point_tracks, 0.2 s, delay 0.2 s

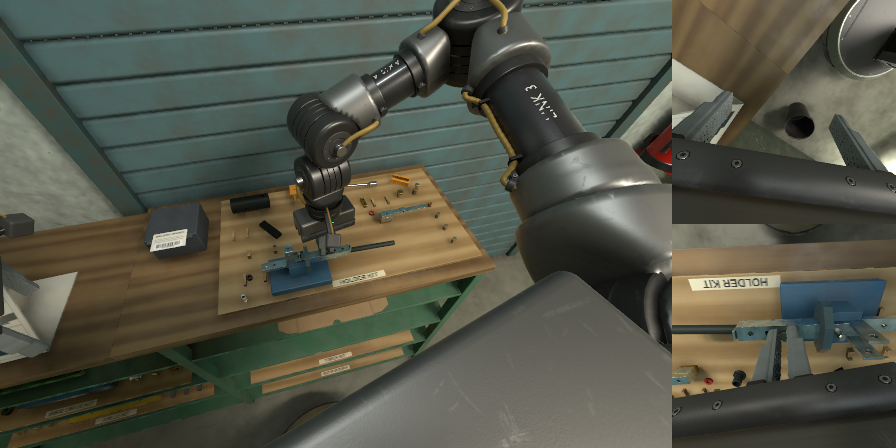R -22 51 604, 0 65 76, -91 32 -27, 9. L -460 137 411, 0 64 77, 64 58 -50, 110. Base. Head -27 50. Camera 594, 0 -64 -76
0: (323.2, 208.7, 0.513)
1: (330.9, 243.9, 0.608)
2: (318.9, 248.4, 0.600)
10: (-60.2, 274.5, 0.319)
11: (32.5, 349.8, 0.379)
12: (24.8, 284.4, 0.443)
base: (0.000, 0.000, 0.000)
head: (-0.469, 0.871)

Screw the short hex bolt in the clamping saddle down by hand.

0: (323.0, 208.8, 0.513)
1: (328.7, 248.1, 0.601)
2: (321.1, 244.2, 0.608)
10: (-60.0, 274.4, 0.319)
11: (32.7, 349.8, 0.379)
12: (24.9, 284.3, 0.443)
